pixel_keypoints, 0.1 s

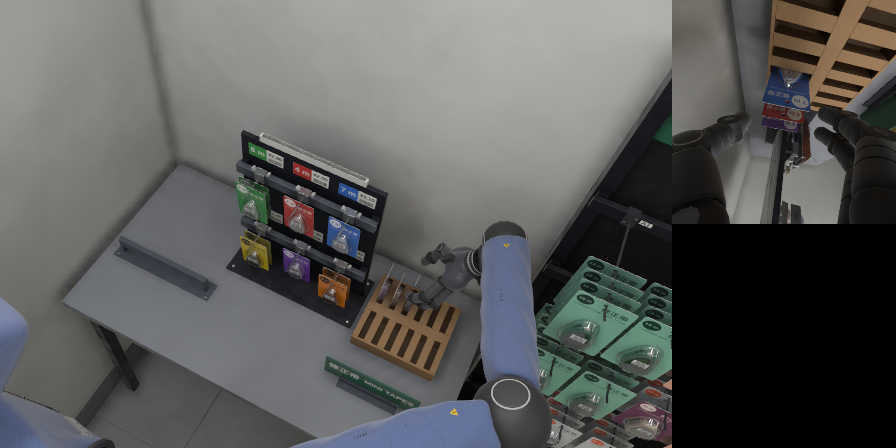R 213 138 1582, -55 27 79, -32 81 -49, 87, tips 0 -56 176, 15 54 178, -15 54 178. Base. Camera 1533, 8 -56 -82

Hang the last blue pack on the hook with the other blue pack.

R615572511588560510578615510t500501500i500500500 B500500500
